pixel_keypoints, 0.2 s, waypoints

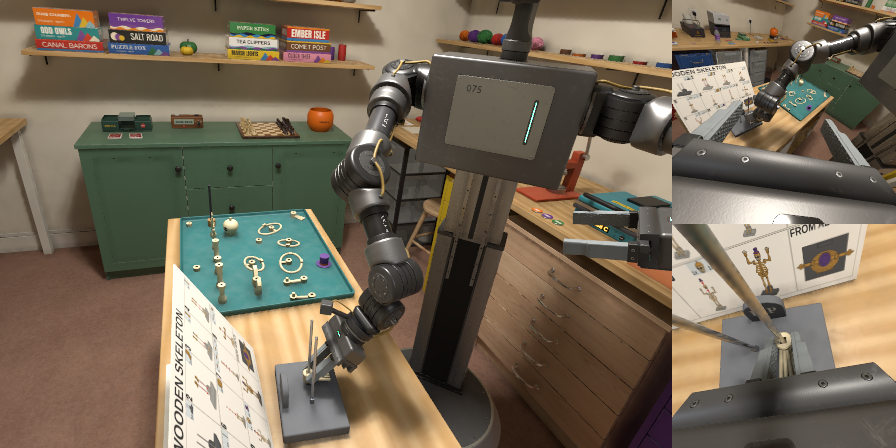R -52 312 856, -70 70 14, -29 -45 84, 21. L 363 11 610, -82 -5 57, 55 -34 76, 110. Base. Camera 726, 8 -89 -45

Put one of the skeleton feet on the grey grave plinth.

R514665502477730506473712497 L842518500 B500500500
